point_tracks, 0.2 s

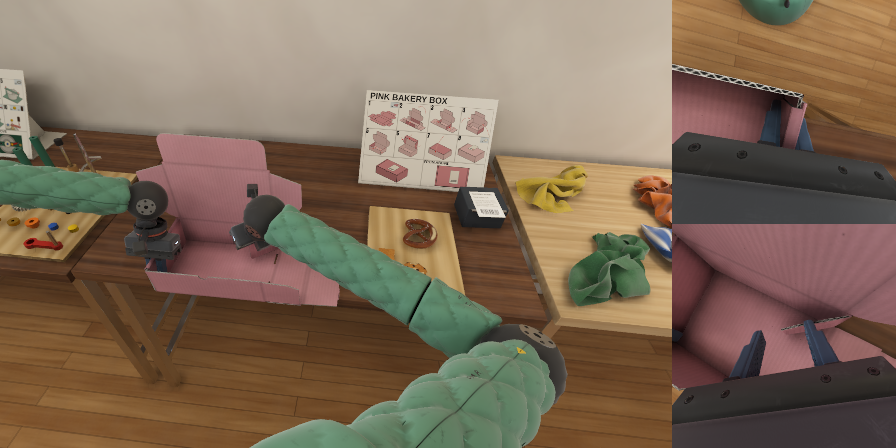R -214 38 915, -35 25 90, 83 -36 43, 50. L -438 136 900, -7 91 42, -99 -10 3, 9. Base. Camera 1528, 3 -73 -68
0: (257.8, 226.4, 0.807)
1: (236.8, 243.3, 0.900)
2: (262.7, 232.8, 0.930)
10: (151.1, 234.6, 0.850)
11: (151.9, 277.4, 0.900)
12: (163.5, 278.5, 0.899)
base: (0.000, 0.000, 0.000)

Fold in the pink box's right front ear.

0: (267.8, 233.2, 0.773)
1: (250.4, 247.2, 0.872)
2: (266.5, 240.6, 0.890)
10: (154.1, 239.2, 0.858)
11: (153.7, 281.9, 0.905)
12: (161.7, 282.9, 0.905)
